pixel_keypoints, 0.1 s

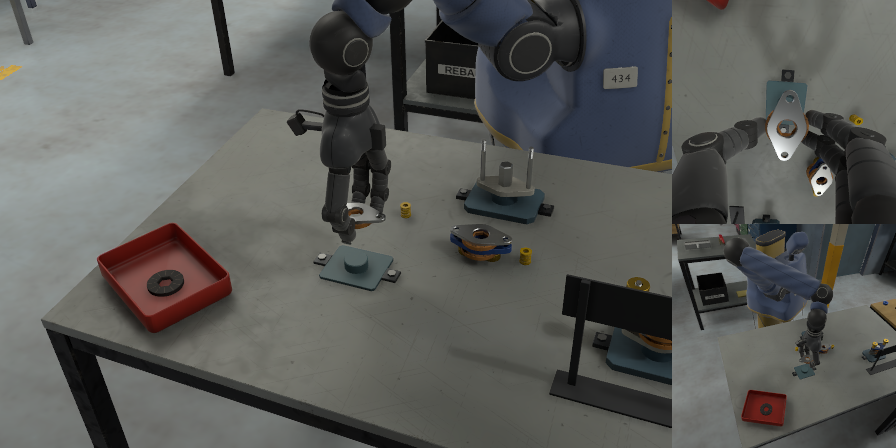R 29 -11 1140, 9 80 60, 41 -57 71, 45, tips 0 -33 176, 15 37 179, -15 34 179. Base. Camera 773, -8 -80 -59

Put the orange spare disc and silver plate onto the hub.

R528341491526467496540437487t500510498i500494499m500491498 B500500500
